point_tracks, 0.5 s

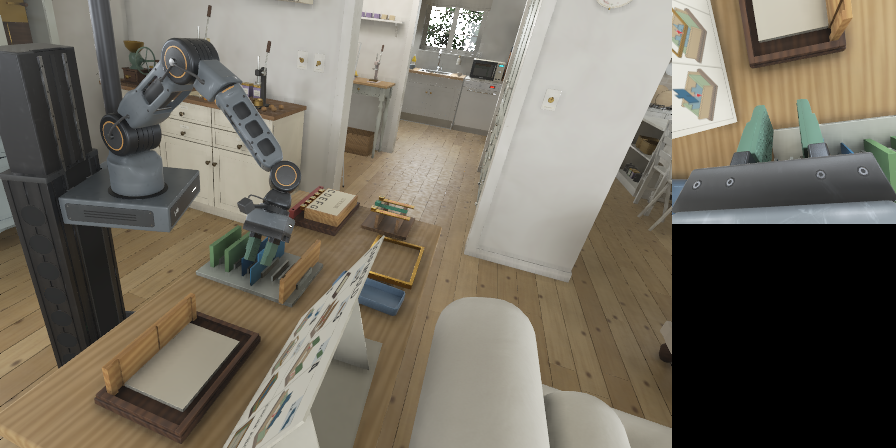R -171 75 863, -29 95 -12, -93 -25 26, 29. Base. Camera 615, 11 -88 -46
0: (274.5, 205.5, 0.878)
1: (267.7, 259.6, 0.857)
2: (248.2, 253.6, 0.870)
base: (0.000, 0.000, 0.000)

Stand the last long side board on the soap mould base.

0: (314.4, 194.0, 0.967)
1: (308.8, 242.6, 0.945)
2: (290.6, 237.3, 0.958)
